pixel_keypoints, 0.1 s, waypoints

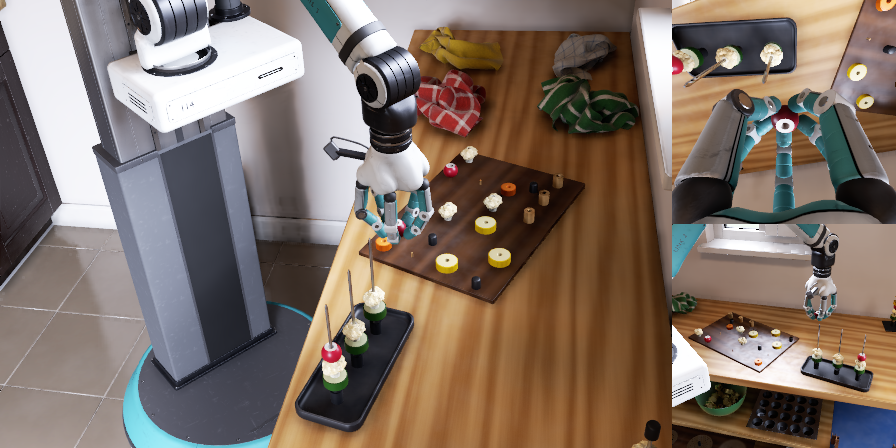R 91 5 1262, 9 80 60, 98 -16 7, 24, tips 0 -19 147, 20 -6 147, 13 17 146, -12 16 147, -18 -6 147. Base. Camera 1797, -8 -80 -59

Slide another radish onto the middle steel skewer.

R509420443505527446525522446t500508496i487503493m492491494r509489493l512506494 B500499500
